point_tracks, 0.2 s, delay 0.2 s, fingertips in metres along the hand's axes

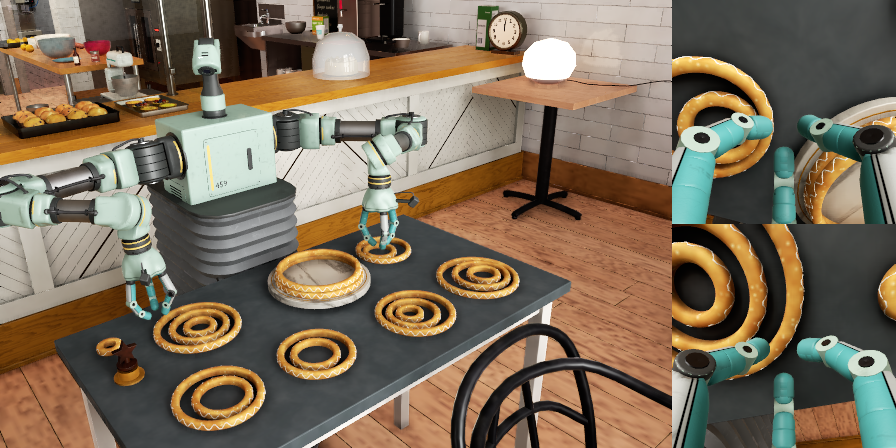R -409 192 1389, 13 92 38, -98 6 20, 28, tips 0 -22 147, 18 11 146, -19 11 146. L 117 46 1618, 4 95 30, 16 29 -94, 24, tips 0 21 146, 17 -10 145, -16 -9 145. Base. Camera 759, -3 -92 -40
0: (140.9, 260.5, 1.344)
1: (163.9, 307.6, 1.385)
2: (144.6, 308.3, 1.394)
3 thumb: (0.000, -0.022, 0.147)
4 index: (0.018, 0.011, 0.146)
5 middle: (-0.019, 0.011, 0.146)
10: (378.7, 196.6, 1.582)
11: (381.5, 243.3, 1.598)
12: (377.7, 238.0, 1.639)
13 thumb: (0.000, 0.021, 0.146)
14 index: (0.017, -0.010, 0.145)
15 middle: (-0.016, -0.009, 0.145)
base: (0.000, 0.000, 0.000)

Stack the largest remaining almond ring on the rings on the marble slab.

0: (140.8, 260.6, 1.344)
1: (163.8, 307.8, 1.384)
2: (144.5, 308.4, 1.394)
3 thumb: (0.000, -0.023, 0.147)
4 index: (0.019, 0.011, 0.147)
10: (418.0, 202.2, 1.582)
11: (424.6, 248.4, 1.599)
12: (414.8, 243.3, 1.640)
13 thumb: (0.000, 0.023, 0.147)
14 index: (0.019, -0.011, 0.146)
15 middle: (-0.019, -0.011, 0.147)
